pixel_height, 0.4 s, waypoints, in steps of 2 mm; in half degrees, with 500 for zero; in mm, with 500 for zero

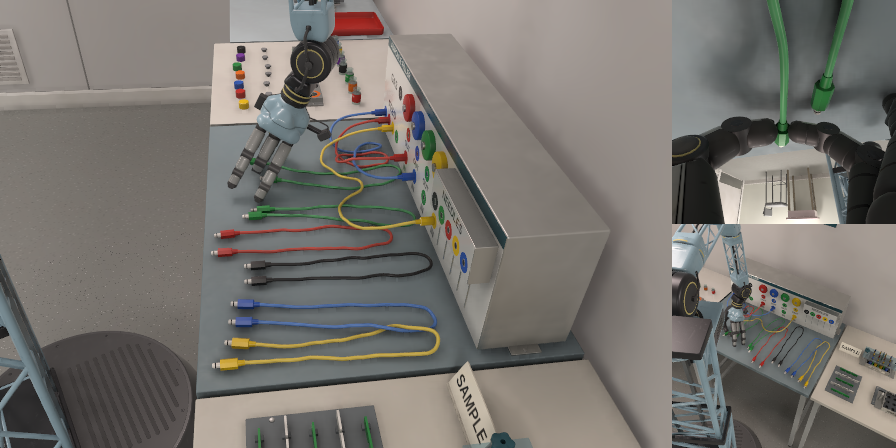R -146 693 1092, -43 90 3, -17 -4 -98, 9, tips 0 -19 157, 30 105 171, 0 14 160, -30 102 173. Camera 1566, 2 62 79, 100 -3 0

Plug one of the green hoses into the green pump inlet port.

R263148457510481494491t500510495i500490505m500482490r500497502
